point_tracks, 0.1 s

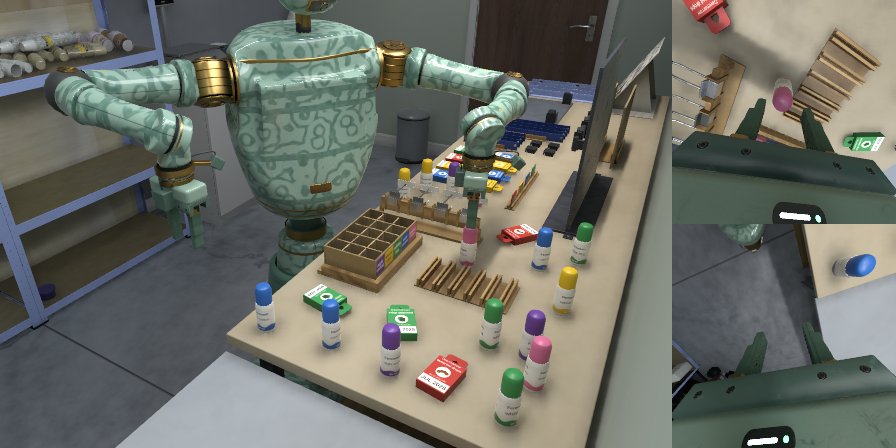R -289 25 1035, 3 88 48, 79 28 -54, 51. L 309 -16 1210, 2 88 48, -28 46 -84, 50. Base. Camera 697, -2 -88 -48
0: (176.0, 179.2, 0.977)
1: (175.0, 230.6, 1.054)
2: (198.2, 241.1, 1.016)
10: (476.6, 166.8, 1.153)
11: (470.0, 223.0, 1.181)
12: (472.1, 209.1, 1.239)
base: (0.000, 0.000, 0.000)

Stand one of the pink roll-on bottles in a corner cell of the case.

0: (176.0, 179.3, 0.977)
1: (175.0, 230.7, 1.054)
2: (198.3, 241.2, 1.016)
10: (475.4, 177.6, 1.167)
11: (468.9, 232.8, 1.195)
12: (471.1, 218.6, 1.254)
